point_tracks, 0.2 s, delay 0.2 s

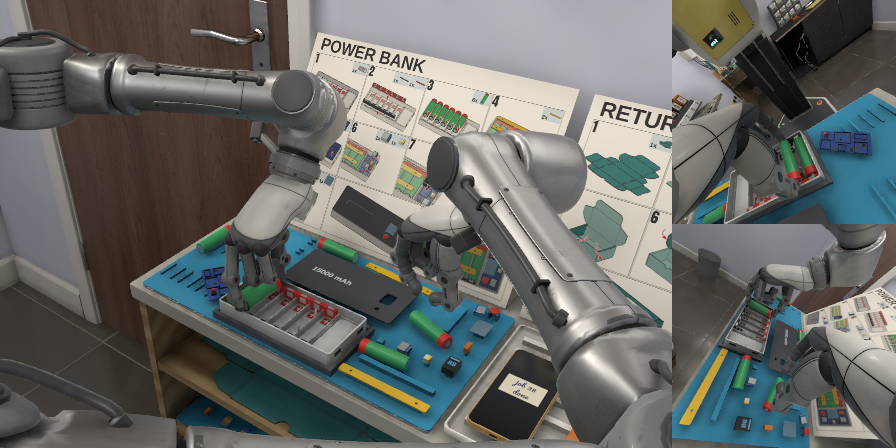R 108 86 842, 0 85 53, -63 -41 66, 5, tips 17 36 122, 19 66 124, 7 47 80, -11 44 72. L -100 79 918, 0 85 52, 53 -44 72, 42, tips 12 -11 134, 17 -89 135, 7 -48 68, -11 -47 60. Base. Camera 604, 0 -85 -53
0: (432.5, 208.6, 0.778)
1: (433.0, 300.0, 0.834)
2: (418.3, 290.2, 0.850)
3: (0.017, 0.036, 0.122)
4: (0.019, 0.066, 0.124)
5: (0.007, 0.047, 0.080)
6: (-0.011, 0.044, 0.072)
10: (252.5, 204.1, 0.855)
11: (272.1, 272.5, 0.940)
12: (242.9, 296.5, 0.896)
13: (0.012, -0.011, 0.134)
14: (0.017, -0.089, 0.135)
15: (0.007, -0.048, 0.068)
16: (-0.011, -0.047, 0.060)
base: (0.000, 0.000, 0.000)

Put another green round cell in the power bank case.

0: (432.4, 208.6, 0.778)
1: (433.0, 300.0, 0.834)
2: (418.2, 290.2, 0.850)
4: (0.019, 0.065, 0.124)
6: (-0.010, 0.043, 0.072)
10: (252.4, 204.1, 0.855)
11: (272.8, 271.8, 0.941)
12: (242.1, 297.1, 0.895)
13: (0.012, -0.009, 0.134)
14: (0.017, -0.093, 0.135)
15: (0.007, -0.048, 0.072)
16: (-0.011, -0.046, 0.063)
